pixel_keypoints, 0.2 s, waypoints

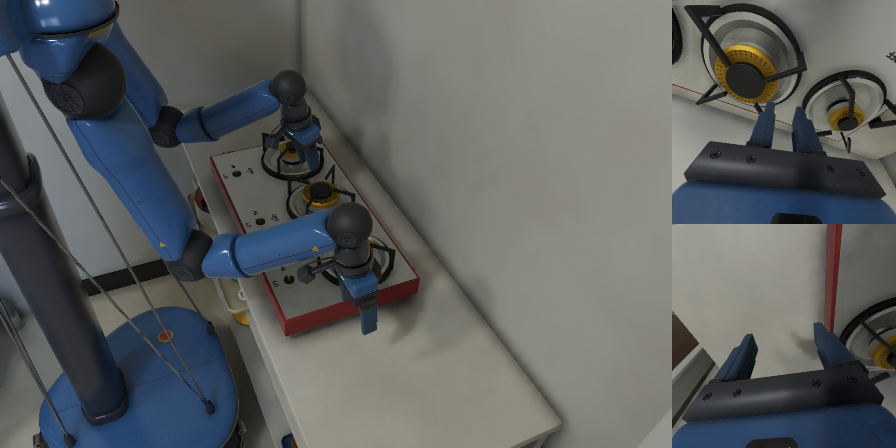R 43 166 1086, 9 74 67, -40 -59 70, 80. L -66 -156 1389, 16 61 77, -62 -55 56, 27. Base. Camera 1007, 4 -73 -68

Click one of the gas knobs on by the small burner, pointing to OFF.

R517563500533655500511601500 L454318550453367546470370558 B500499500
